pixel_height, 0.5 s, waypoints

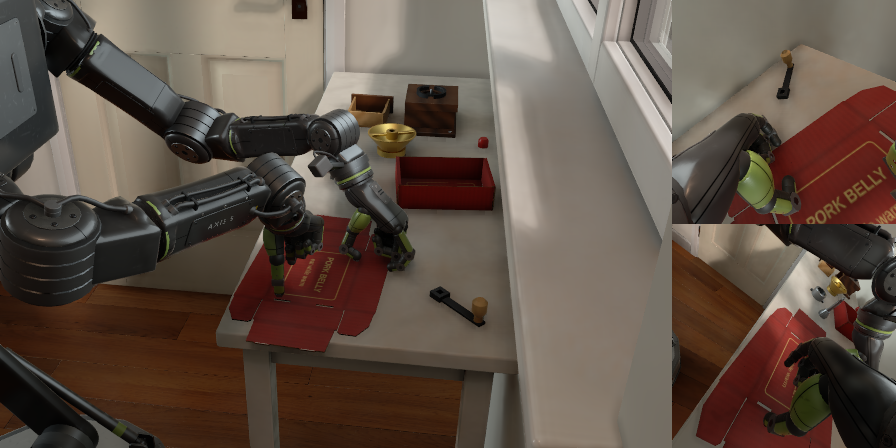R -76 628 947, 0 100 -2, 17 2 98, 47, tips 14 5 123, 15 89 124, 6 44 74, -10 40 66, -22 39 59. L 59 663 1014, -15 98 -16, -93 -9 35, 27, tips 16 -18 106, 16 -76 109, 6 -43 74, -10 -40 66, -21 -39 60. Base. Camera 663, 0 50 87, 100 0 0

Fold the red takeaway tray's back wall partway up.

R284272034500500500501t500500500i500499500m500500500r500500500l500500500 L354264000500500502500t501501500i500500501m500500500r500501500l500500500 B500500500
